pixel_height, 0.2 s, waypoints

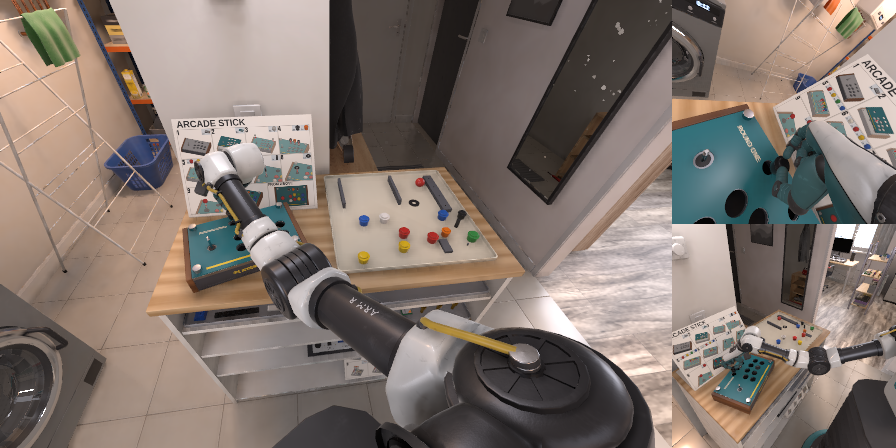R -288 513 587, 0 100 0, -78 0 62, 5, tips 17 32 106, 18 61 108, 6 44 67, -10 42 60, -21 40 54. Base. Head -38 42. Camera 611, 1 69 73, 100 -2 0

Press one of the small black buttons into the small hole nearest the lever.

R230217078500500500496t500503498i501497498m500500500r500500500l500500500 B500500500
